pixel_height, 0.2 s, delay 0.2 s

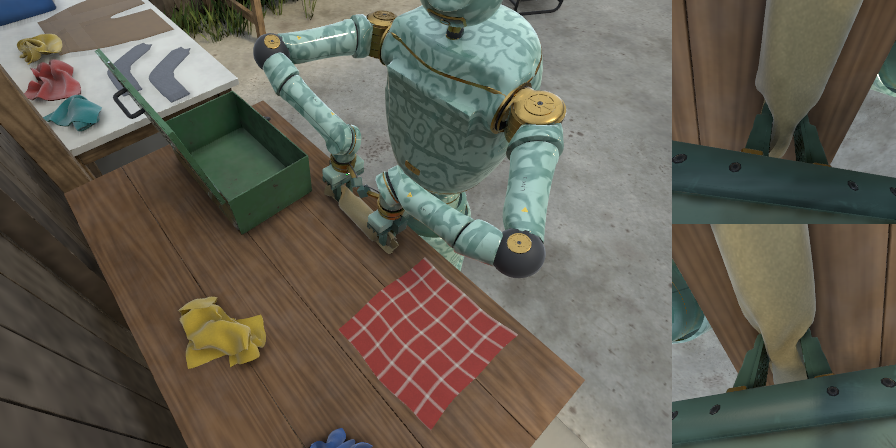R 5 843 728, 0 100 0, -80 0 -60, 32. L 121 842 568, 1 100 0, 79 -1 61, 22. Base. Camera 863, -2 81 59, 100 2 0

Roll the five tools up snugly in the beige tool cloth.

R343193019500500500513 L386237021500500500513 B500500500
